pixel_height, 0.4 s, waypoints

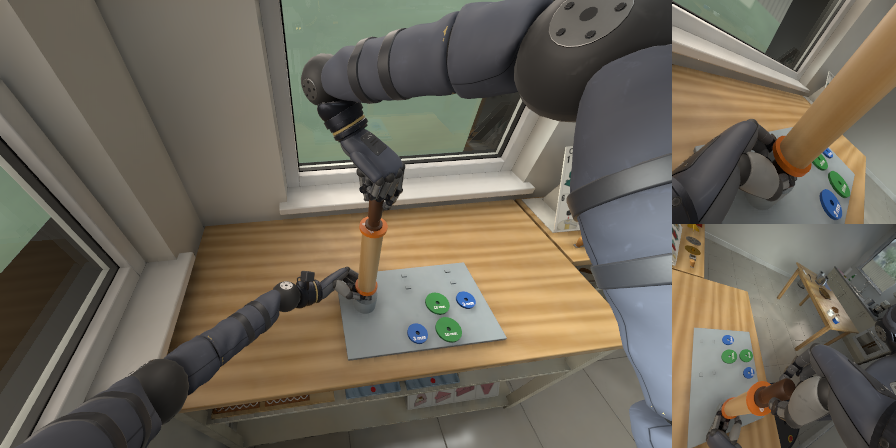R 79 334 406, 0 100 0, 84 0 -55, 14, tips 17 27 124, 15 66 126, 6 45 63, -10 43 56, -22 42 51. L 88 652 401, 90 32 -28, -30 1 -95, 5, tips 16 -33 124, 16 -59 125, 7 -45 63, -10 -43 56, -22 -42 51. Base. Camera 727, 0 70 71, 100 0 0

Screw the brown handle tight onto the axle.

R376199392500428500514t499490500i500512500m500499506r500497503l500500503 L367291074500500500495t499485495i501511496m500500500r500501501l500500500 B500500500
